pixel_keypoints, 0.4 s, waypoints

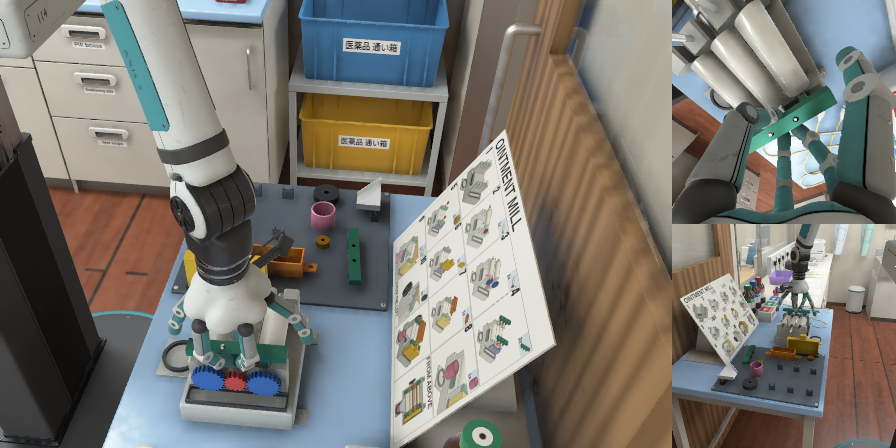R -130 163 804, -1 75 66, -8 65 -75, 18, tips 0 -18 147, 88 -29 145, 10 14 147, -10 14 146, -90 -29 145. Base. Camera 776, 4 -75 -66

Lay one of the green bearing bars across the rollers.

R391592503402676496398698510t500508496i500500500m499493496r500495498l500500500
